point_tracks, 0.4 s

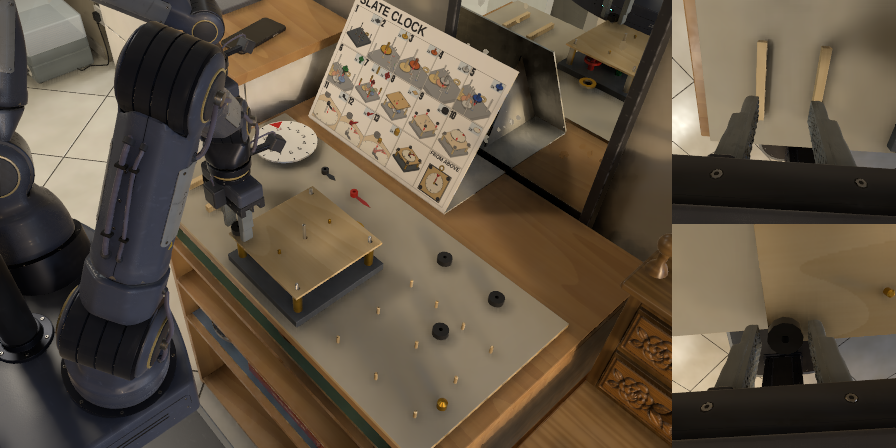R -169 3 1136, -1 70 71, 65 54 -53, 38. L -224 -182 1257, 0 70 71, 65 54 -53, 40. Base. Camera 914, 1 -70 -71
0: (229.8, 172.2, 1.051)
1: (227.7, 215.9, 1.151)
2: (247.0, 234.1, 1.121)
10: (209.3, 73.5, 1.172)
11: (226.4, 135.2, 1.241)
12: (208.9, 120.7, 1.273)
base: (0.000, 0.000, 0.000)

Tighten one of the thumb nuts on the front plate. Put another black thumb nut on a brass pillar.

0: (230.1, 173.3, 1.050)
1: (227.9, 216.9, 1.151)
2: (247.3, 235.2, 1.120)
10: (209.4, 73.6, 1.171)
11: (226.5, 135.3, 1.241)
12: (209.0, 120.7, 1.273)
